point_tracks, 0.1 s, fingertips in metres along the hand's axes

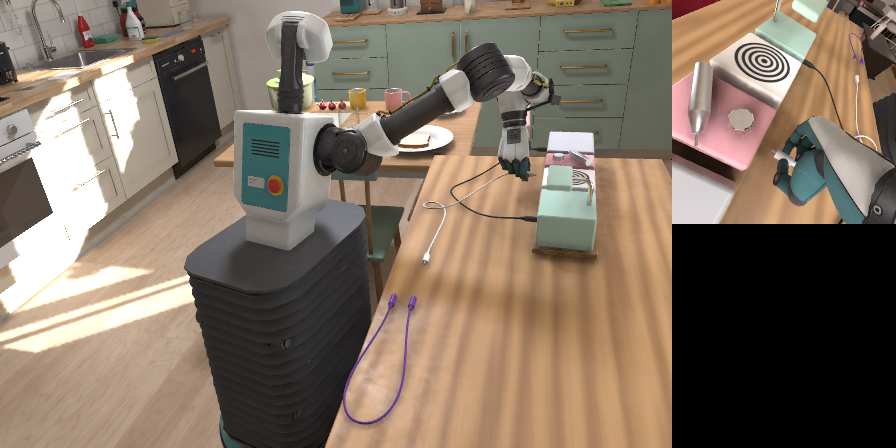R 503 -124 1478, 35 76 54, -34 64 -68, 0, tips 18 36 106, 19 57 108, 6 45 63, -10 43 56, -22 42 51. Base. Camera 1468, -10 -87 -47
0: (517.5, 137.8, 1.413)
1: (525.7, 173.9, 1.485)
2: (524.9, 178.4, 1.472)
3 thumb: (0.018, 0.036, 0.106)
4 index: (0.019, 0.057, 0.108)
5 middle: (0.006, 0.045, 0.063)
6 ring: (-0.010, 0.043, 0.056)
7 little: (-0.022, 0.042, 0.051)
base: (0.000, 0.000, 0.000)

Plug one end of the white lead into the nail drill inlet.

0: (517.7, 138.0, 1.413)
1: (526.4, 174.0, 1.484)
2: (525.6, 178.5, 1.471)
3 thumb: (0.020, 0.056, 0.093)
4 index: (0.024, 0.036, 0.092)
6 ring: (-0.010, 0.042, 0.056)
